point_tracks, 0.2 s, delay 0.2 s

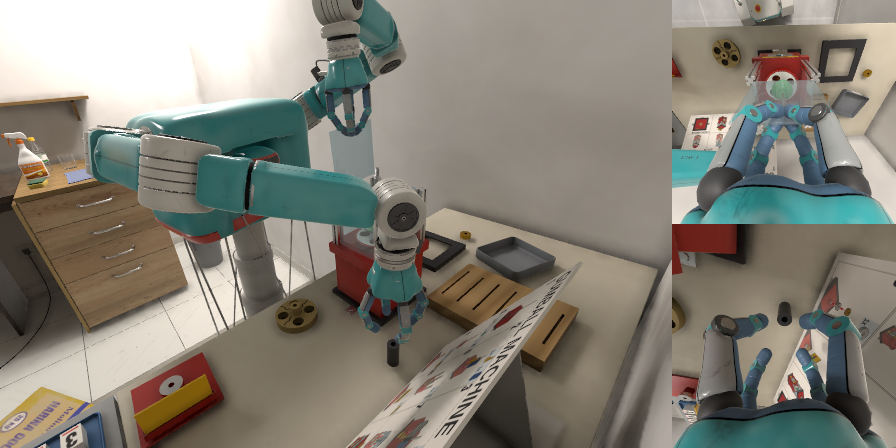R 97 167 516, 7 89 45, 19 43 -88, 48, tips 0 -31 123, 31 0 123, 0 30 123, -30 0 123. L 31 -188 608, 13 88 46, 9 -48 87, 2, tips 0 8 122, 8 0 122, 0 -7 122, -7 0 122. Base. Camera 484, -7 -89 -45
0: (393.5, 262.4, 0.463)
1: (385.4, 307.9, 0.546)
2: (399.6, 336.7, 0.486)
3: (0.000, -0.031, 0.123)
4: (0.031, 0.000, 0.123)
5: (0.000, 0.030, 0.123)
6: (-0.030, 0.000, 0.123)
10: (343.5, 61.4, 0.552)
11: (350.8, 127.7, 0.618)
12: (350.3, 130.0, 0.599)
13: (0.000, 0.008, 0.122)
14: (0.008, 0.000, 0.122)
15: (0.000, -0.007, 0.122)
16: (-0.007, 0.000, 0.122)
base: (0.000, 0.000, 0.000)

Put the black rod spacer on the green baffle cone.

0: (393.5, 262.4, 0.463)
1: (385.4, 307.8, 0.547)
2: (399.7, 336.8, 0.486)
3: (0.000, -0.032, 0.123)
4: (0.030, 0.000, 0.123)
10: (343.2, 65.2, 0.555)
11: (350.5, 130.9, 0.619)
12: (350.1, 133.1, 0.602)
13: (0.000, -0.004, 0.114)
14: (-0.020, -0.007, 0.098)
15: (0.001, 0.023, 0.096)
16: (0.017, -0.008, 0.104)
